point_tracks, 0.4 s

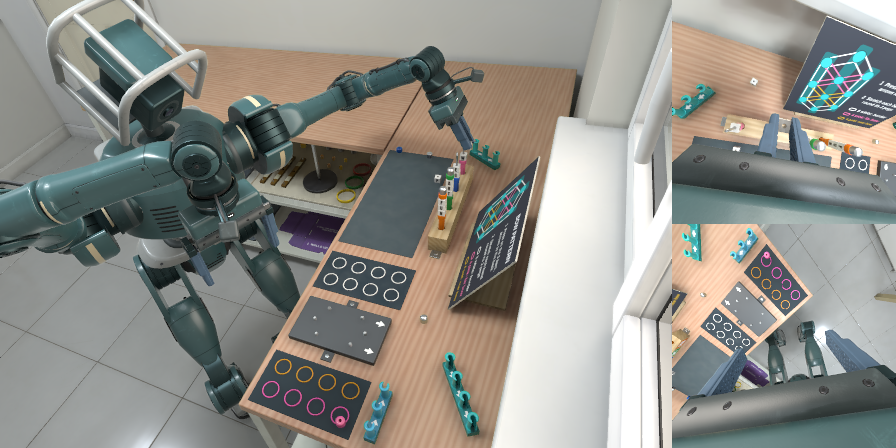R -152 53 753, 13 71 69, -80 49 -35, 110. L 313 -196 1121, 53 77 35, -42 60 -68, 16. Base. Camera 1638, -13 -71 -69
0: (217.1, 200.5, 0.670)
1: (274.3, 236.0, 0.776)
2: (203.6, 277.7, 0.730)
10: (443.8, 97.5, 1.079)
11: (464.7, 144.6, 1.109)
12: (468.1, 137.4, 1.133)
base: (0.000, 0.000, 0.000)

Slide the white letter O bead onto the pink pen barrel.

0: (217.1, 200.4, 0.670)
1: (274.2, 236.0, 0.776)
2: (203.5, 277.6, 0.730)
10: (445.9, 84.4, 1.132)
11: (466.9, 128.2, 1.167)
12: (468.6, 124.5, 1.180)
